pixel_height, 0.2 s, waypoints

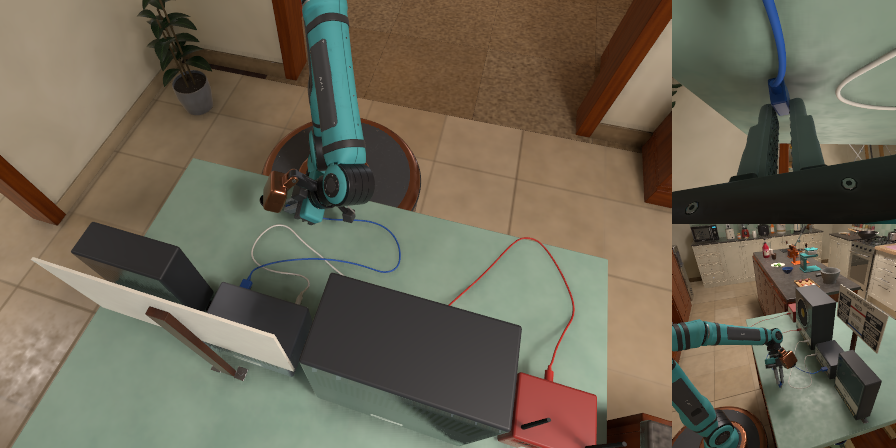R -145 851 560, -63 73 27, -20 18 -96, 11. Camera 881, -4 86 51, 100 4 0

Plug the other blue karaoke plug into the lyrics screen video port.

R289207029524501495498
